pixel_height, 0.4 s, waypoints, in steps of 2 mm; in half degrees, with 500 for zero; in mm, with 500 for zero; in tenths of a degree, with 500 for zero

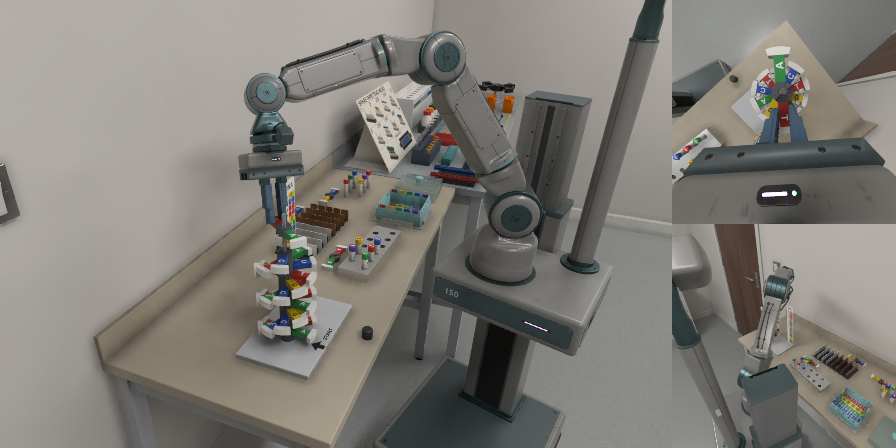R -105 413 829, 10 94 -34, -85 -10 -52, 14. Base. Camera 1491, 1 46 89, 100 -2 0

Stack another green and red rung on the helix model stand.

R276232521500500500486 B500500500
